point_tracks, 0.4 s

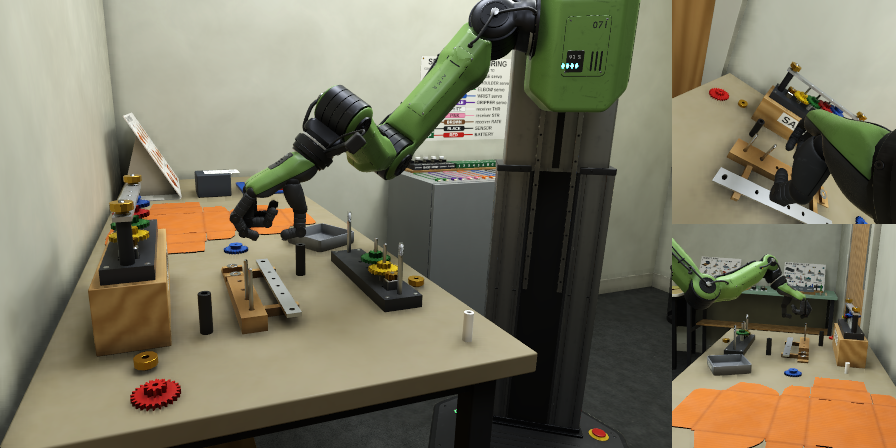R -100 27 735, -7 97 23, -97 -1 -26, 18, tips 17 24 106, 17 70 108, 6 43 74, -10 40 66. Base. Camera 312, 0 -97 -24
0: (271.9, 161.2, 0.708)
1: (281.0, 241.2, 0.740)
2: (255.5, 241.1, 0.730)
3: (0.017, 0.024, 0.106)
4: (0.017, 0.070, 0.108)
5: (0.006, 0.043, 0.074)
6: (-0.010, 0.040, 0.066)
base: (0.000, 0.000, 0.000)

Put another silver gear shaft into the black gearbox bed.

0: (246.1, 167.1, 0.690)
1: (255.0, 248.9, 0.722)
2: (228.4, 248.8, 0.710)
5: (0.006, 0.043, 0.075)
6: (-0.010, 0.040, 0.067)
